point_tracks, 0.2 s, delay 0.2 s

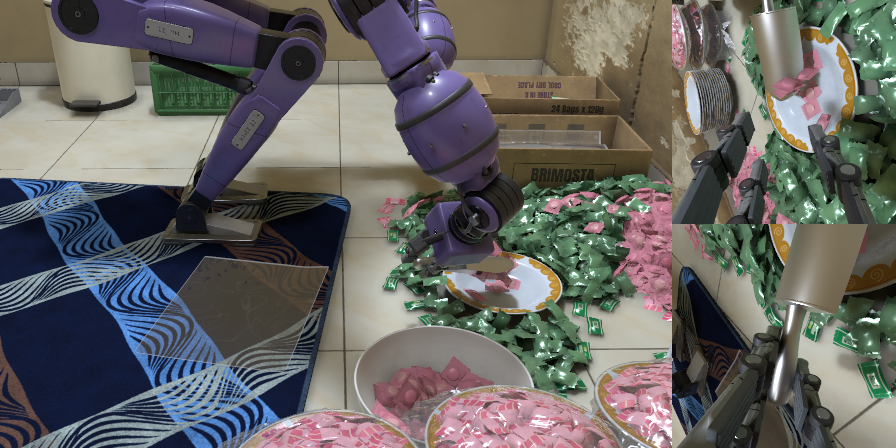R 158 69 1201, -27 40 88, 18 91 -36, 19. L 283 -64 1355, 29 89 -36, -52 46 72, 50. Camera 745, 0 -88 -47
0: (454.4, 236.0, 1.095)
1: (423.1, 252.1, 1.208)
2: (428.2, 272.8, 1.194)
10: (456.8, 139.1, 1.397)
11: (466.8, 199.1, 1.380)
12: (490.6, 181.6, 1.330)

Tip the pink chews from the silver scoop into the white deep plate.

0: (454.3, 235.9, 1.095)
1: (424.4, 257.0, 1.204)
2: (427.1, 267.7, 1.197)
10: (456.8, 139.1, 1.398)
11: (466.8, 199.1, 1.380)
12: (490.6, 181.5, 1.330)
